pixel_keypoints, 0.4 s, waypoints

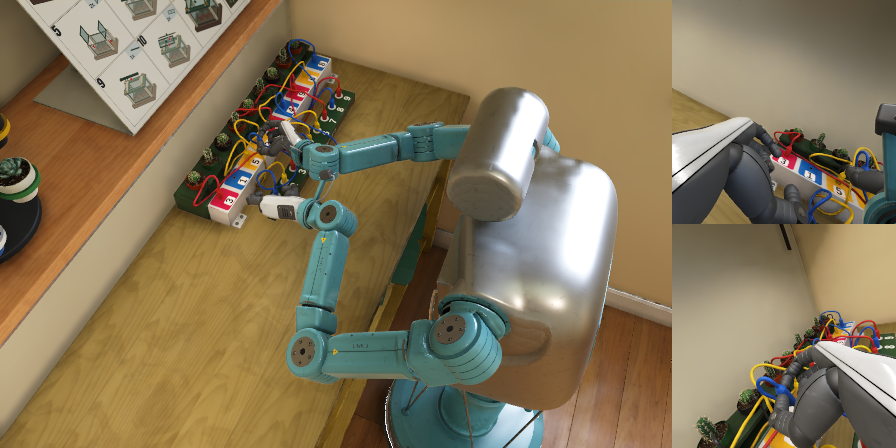R -195 -203 1505, -90 15 42, 12 -83 55, 1, tips 17 36 105, 21 57 107, 7 45 62. L -148 -78 1404, -24 -41 88, 96 -21 17, 27, tips 16 -18 106, 16 -76 107, 6 -44 72. Base. Camera 2035, 0 -58 -81

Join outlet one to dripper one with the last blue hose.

R437380498393398494393392492t503519489i502481488m500500499 L430515452436493463411497461t501500500i501500500m500500502 B500500500
